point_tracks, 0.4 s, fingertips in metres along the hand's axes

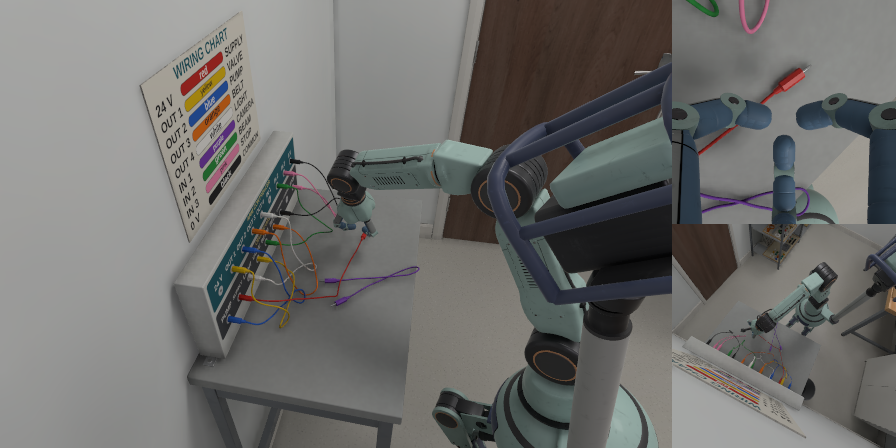R 66 6 1180, 16 48 86, 98 -21 -7, 22, tips 0 -19 132, 16 9 132, -16 9 133. Base. Camera 829, -2 -77 -64
0: (354.1, 202.0, 1.077)
1: (352.0, 226.9, 1.182)
2: (367.2, 223.6, 1.179)
3 thumb: (0.000, -0.019, 0.132)
4 index: (0.016, 0.009, 0.132)
5 middle: (-0.016, 0.009, 0.133)
base: (0.000, 0.000, 0.000)

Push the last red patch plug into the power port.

0: (355.7, 206.5, 1.095)
1: (353.3, 230.4, 1.201)
2: (368.5, 227.3, 1.198)
5 middle: (-0.017, 0.009, 0.132)
